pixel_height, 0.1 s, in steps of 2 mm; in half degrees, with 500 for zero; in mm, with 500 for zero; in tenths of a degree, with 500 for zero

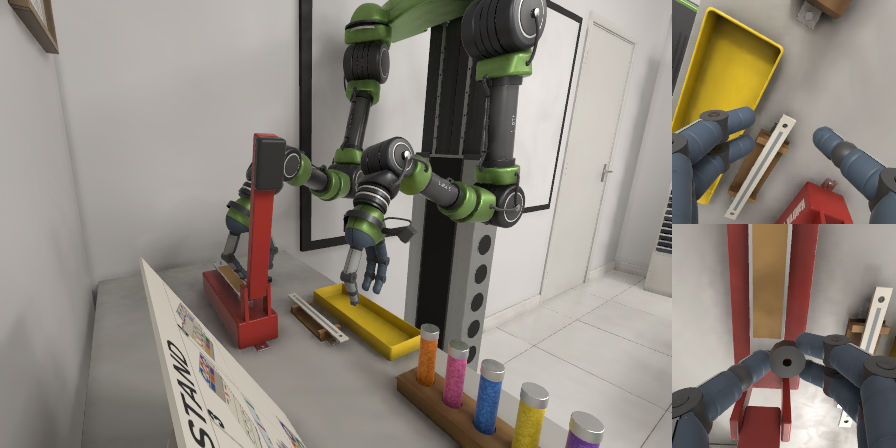R -170 255 638, 0 100 0, 74 0 67, 17, tips 0 -17 144, 12 17 146, -12 17 146. L 55 248 543, 0 100 0, -56 1 -83, 42, tips 0 30 146, 12 -29 147, -12 -29 147. Base. Camera 1176, 1 23 97, 100 -2 0

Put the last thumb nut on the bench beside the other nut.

R266263456500521500485t500512495i500491497m500490497 L363288464500500500501t500500500i500499500m500499500 B500500500
